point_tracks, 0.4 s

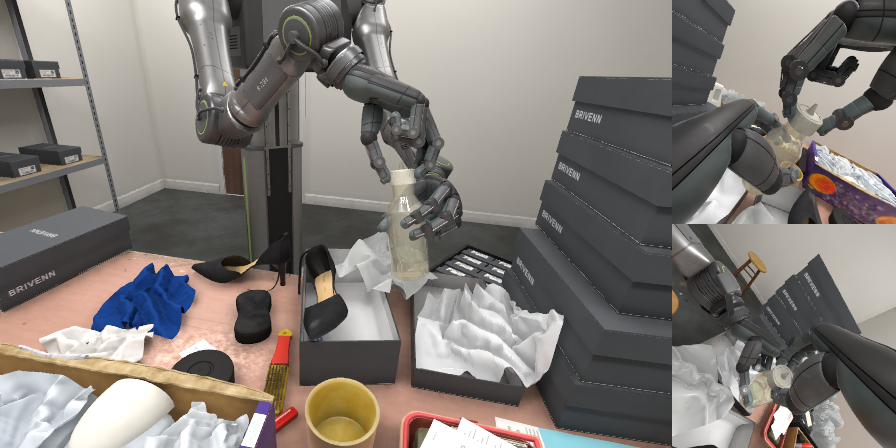R 103 -83 541, 12 98 13, 99 -12 -1, 31, tips 18 32 148, 29 81 149, 7 81 149, -11 49 70, -25 48 63. L 101 2 546, -71 56 -42, -53 -4 85, 43, tips 18 -26 147, 28 -84 149, 7 -90 148, -12 -51 66, -26 -50 60. Camera 449, 4 -91 -41
0: (392.5, 92.2, 0.525)
1: (383.7, 172.5, 0.541)
2: (415.9, 168.6, 0.541)
3: (0.018, 0.032, 0.148)
4: (0.029, 0.081, 0.149)
5: (0.007, 0.081, 0.149)
6: (-0.011, 0.049, 0.070)
7: (-0.025, 0.048, 0.063)
10: (441.8, 186.0, 0.596)
11: (385.1, 223.7, 0.572)
12: (412.4, 225.4, 0.519)
13: (0.018, -0.026, 0.147)
14: (0.028, -0.084, 0.149)
15: (0.007, -0.090, 0.148)
16: (-0.012, -0.051, 0.066)
17: (-0.026, -0.050, 0.060)

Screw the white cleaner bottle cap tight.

0: (391.5, 92.6, 0.526)
1: (390.3, 171.9, 0.554)
2: (408.9, 169.5, 0.527)
3: (0.023, 0.072, 0.132)
4: (0.025, 0.059, 0.142)
5: (0.007, 0.060, 0.141)
6: (-0.012, 0.050, 0.067)
7: (-0.025, 0.049, 0.061)
10: (442.0, 185.8, 0.597)
11: (388.5, 223.7, 0.566)
12: (409.4, 224.8, 0.525)
13: (0.020, -0.066, 0.134)
14: (0.026, -0.064, 0.144)
15: (0.007, -0.069, 0.142)
16: (-0.013, -0.051, 0.066)
